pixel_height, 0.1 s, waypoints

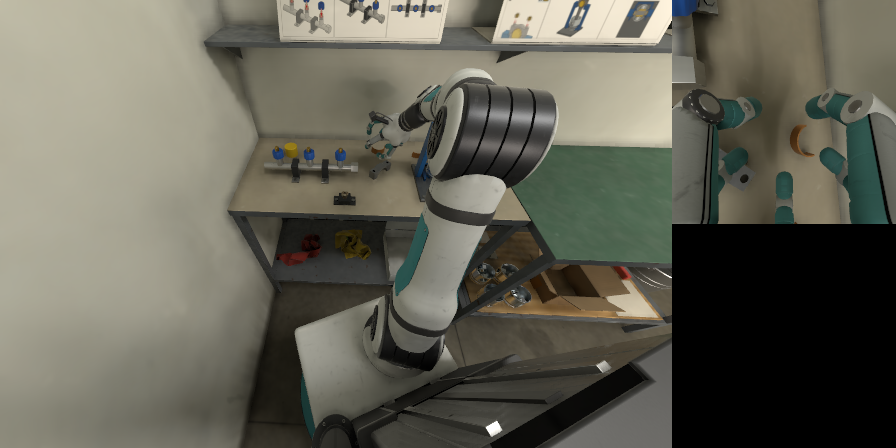R 153 468 732, -39 76 51, 82 4 57, 74, tips 0 -45 147, 42 -14 147, 26 36 147, -26 36 147, -43 -14 146. Base. Camera 571, 0 80 61, 100 0 0

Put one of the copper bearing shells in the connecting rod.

R369136083497459465499t500500500i500500500m500500500r500500500l500500500 B500499500
